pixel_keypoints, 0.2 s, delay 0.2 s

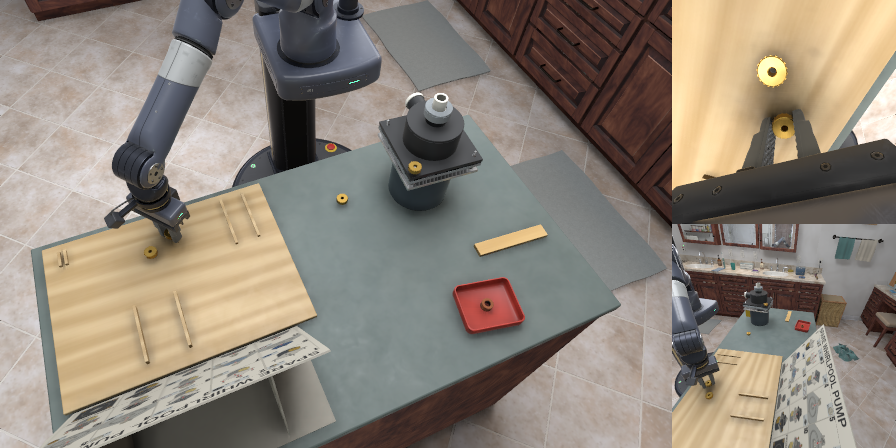R -355 19 1061, -3 55 83, -88 -40 23, 23. Base. Camera 1782, 3 -55 -83

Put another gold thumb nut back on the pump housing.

R326448452347502460337498454 B500500500
